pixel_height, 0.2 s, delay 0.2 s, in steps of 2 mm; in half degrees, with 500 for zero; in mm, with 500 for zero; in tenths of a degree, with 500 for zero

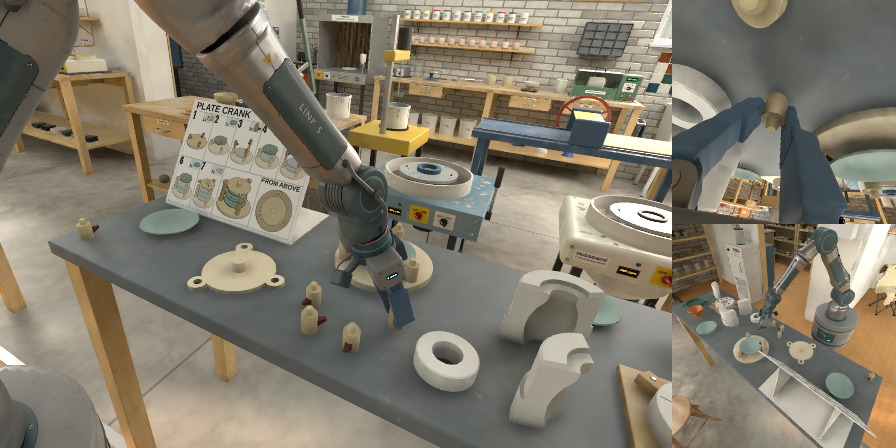R 128 425 515, 38 92 12, -31 0 95, 26. Base. Camera 1316, 3 46 89, 100 -6 0

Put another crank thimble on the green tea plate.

R399277472497488501474
